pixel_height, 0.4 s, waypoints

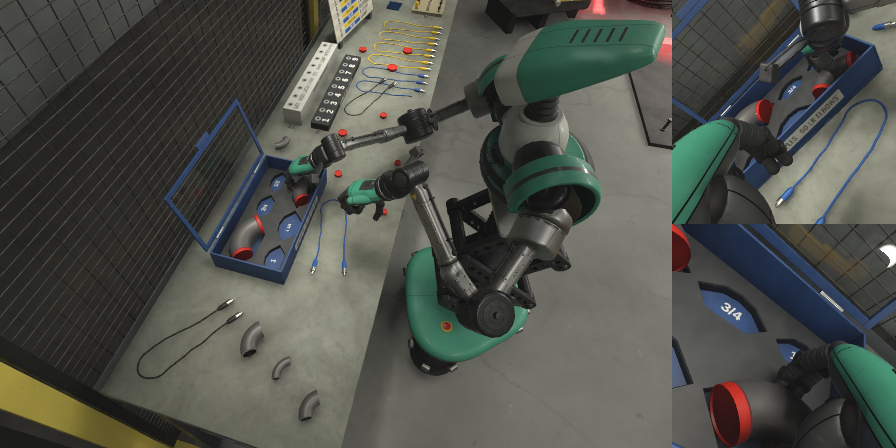R -104 983 874, 2 100 4, -94 1 34, 39, tips 15 23 124, 26 77 126, 5 78 126, -10 43 56, -22 42 51. L 70 823 654, 0 100 -1, 89 0 -45, 58, tips 15 -10 124, 23 -83 126, 6 -83 126, -10 -40 66, -22 -39 60. Base. Camera 1020, 0 80 60, 100 0 0

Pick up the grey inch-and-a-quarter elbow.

R302187037500500500488t501500500i500500501m500499500r500500500l500500500 L360216194500498500486t501487499i500506499m500507498r500500498l500500500 B500500500
